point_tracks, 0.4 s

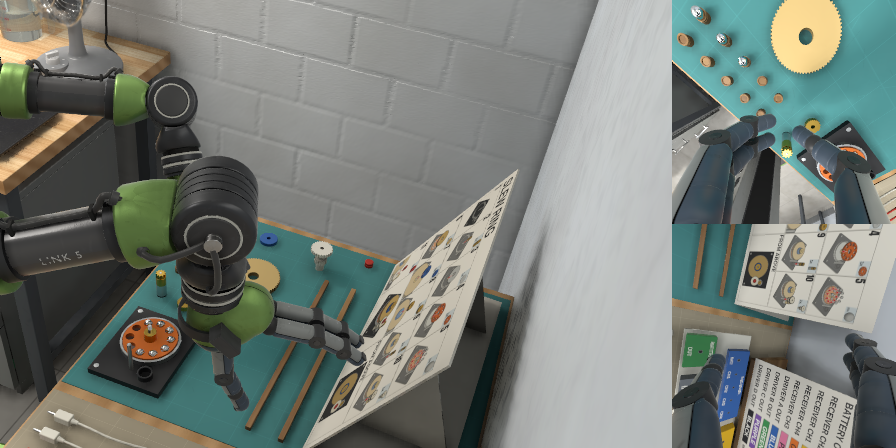R -45 160 787, 53 63 57, 84 -45 -29, 126, tips 0 -75 146, 12 74 147, -12 74 147. L -234 43 1156, -11 78 62, 40 61 -69, 18, tips 0 18 146, 12 -17 146, -12 -16 146. Camera 854, 11 -77 -62
0: (223.9, 309.9, 0.719)
1: (238.2, 398.3, 0.808)
2: (350.8, 345.3, 0.765)
3: (0.000, -0.075, 0.146)
4: (0.012, 0.074, 0.147)
5: (-0.012, 0.074, 0.147)
10: (185.2, 189.2, 1.082)
11: (189.7, 258.1, 1.143)
12: (183.5, 243.0, 1.169)
13: (0.000, 0.018, 0.146)
14: (0.012, -0.017, 0.146)
15: (-0.012, -0.016, 0.146)

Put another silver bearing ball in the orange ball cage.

0: (223.7, 309.7, 0.719)
1: (238.0, 398.2, 0.808)
2: (350.7, 345.2, 0.766)
10: (209.0, 172.6, 1.134)
11: (215.4, 238.0, 1.200)
12: (201.9, 225.9, 1.219)
15: (-0.012, -0.017, 0.147)
